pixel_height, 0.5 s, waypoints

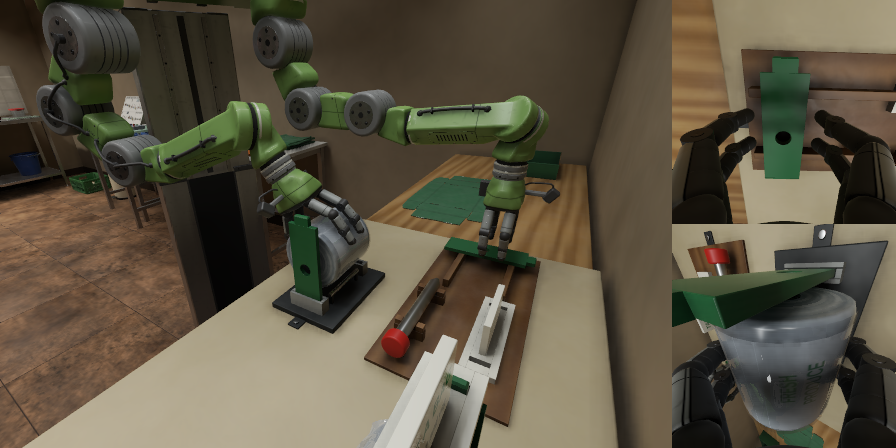R -22 290 560, 52 84 -12, -72 51 47, 106, tips 18 -60 147, 18 62 147, -18 62 147, -18 -60 147. L 333 347 633, 0 100 0, -55 0 -83, 67, tips 19 42 146, 18 -41 147, -18 -41 146, -18 42 147. Base. Camera 400, -2 41 91, 100 4 0

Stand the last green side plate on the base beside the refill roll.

R330250089499501500492t500499500i500501500m500501500r500499500 L493251032500500500482t500490500i500509500m500509500r500491500 B500500500
